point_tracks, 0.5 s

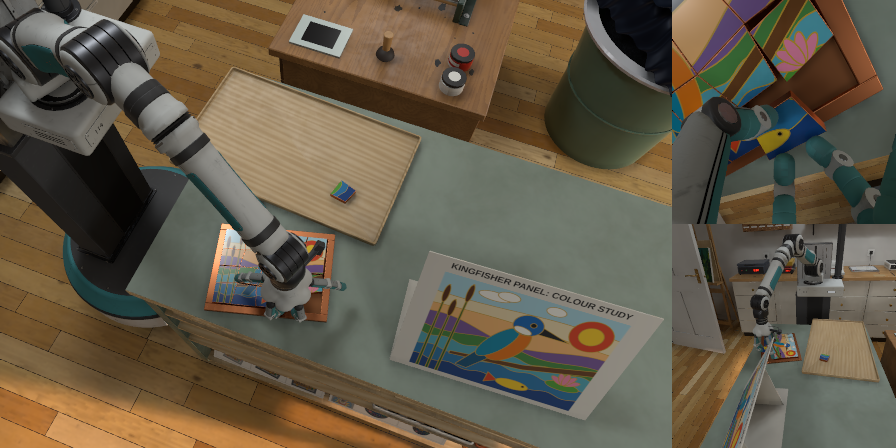R -102 164 1098, -4 43 90, -7 90 -44, 34, tips 0 -21 148, 112 -36 129, 15 22 148, -15 21 148, -112 -36 129. Base. Camera 1113, 4 -43 -90
0: (285.3, 280.8, 0.990)
1: (289.2, 287.5, 1.110)
2: (286.4, 311.4, 1.087)
3: (0.000, -0.021, 0.148)
4: (0.112, -0.036, 0.129)
5: (0.015, 0.022, 0.148)
6: (-0.015, 0.021, 0.148)
7: (-0.112, -0.036, 0.129)
base: (0.000, 0.000, 0.000)

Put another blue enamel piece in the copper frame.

0: (285.5, 281.3, 1.001)
1: (288.7, 290.9, 1.117)
2: (287.1, 308.2, 1.100)
3: (0.000, -0.007, 0.140)
4: (0.112, -0.036, 0.130)
5: (0.012, 0.010, 0.144)
6: (-0.013, 0.010, 0.143)
